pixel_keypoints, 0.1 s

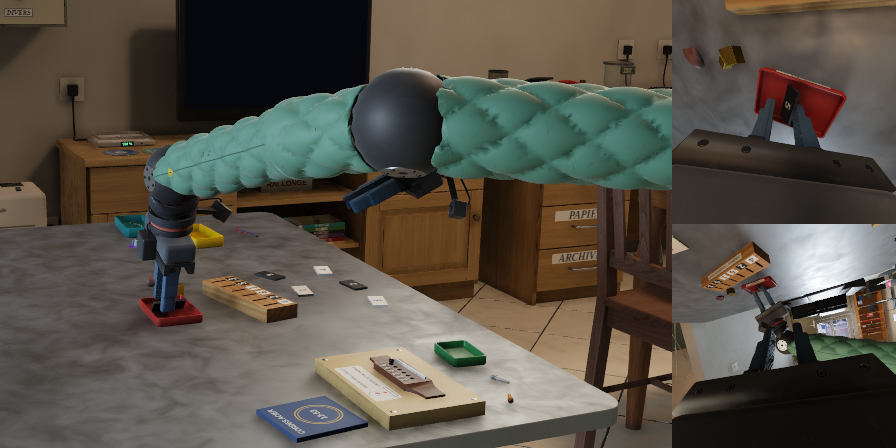R 29 -33 1652, -87 47 -15, 28 21 -94, 26. L -259 111 1692, -15 87 47, 39 49 -78, 26. Camera 514, 3 -98 -22

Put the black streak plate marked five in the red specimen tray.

R588410500 L335505500335626495323590505
